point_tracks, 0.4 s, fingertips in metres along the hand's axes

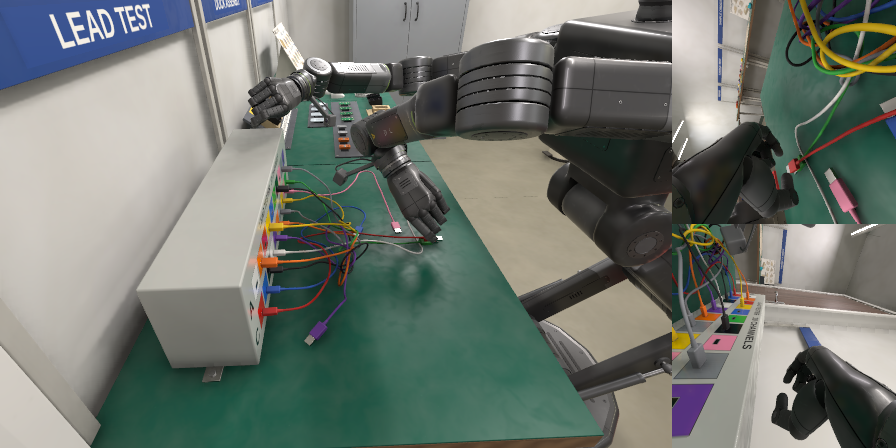R -180 -204 727, -82 57 -6, 20 20 -96, 6, tips 17 32 106, 18 62 108, 6 43 74, -10 40 66, -21 39 59. L 186 16 688, 58 64 50, -11 -55 83, 15, tips 17 -26 106, 17 -68 107, 7 -44 74, -10 -40 66, -21 -39 60. Base. Camera 431, -2 -83 -56
0: (295.9, 93.1, 0.734)
1: (248.3, 125.2, 0.740)
2: (247.9, 124.3, 0.714)
3 thumb: (0.017, 0.032, 0.106)
4 index: (0.018, 0.062, 0.108)
5 middle: (0.006, 0.043, 0.074)
6 ring: (-0.010, 0.040, 0.066)
7 little: (-0.021, 0.039, 0.059)
10: (399.6, 189.3, 0.628)
11: (426.6, 226.2, 0.703)
12: (432.5, 236.3, 0.674)
13 thumb: (0.017, -0.026, 0.106)
14 index: (0.017, -0.068, 0.107)
15 middle: (0.007, -0.044, 0.074)
16 ring: (-0.010, -0.040, 0.066)
17 little: (-0.021, -0.039, 0.060)
base: (0.000, 0.000, 0.000)

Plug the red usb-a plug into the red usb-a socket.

0: (295.9, 93.0, 0.734)
1: (248.3, 125.1, 0.740)
2: (247.9, 124.2, 0.715)
3 thumb: (0.017, 0.031, 0.107)
5 middle: (0.006, 0.043, 0.073)
10: (399.7, 186.3, 0.625)
11: (426.6, 223.2, 0.701)
12: (433.1, 234.2, 0.670)
13 thumb: (0.017, -0.023, 0.110)
14 index: (0.016, -0.072, 0.113)
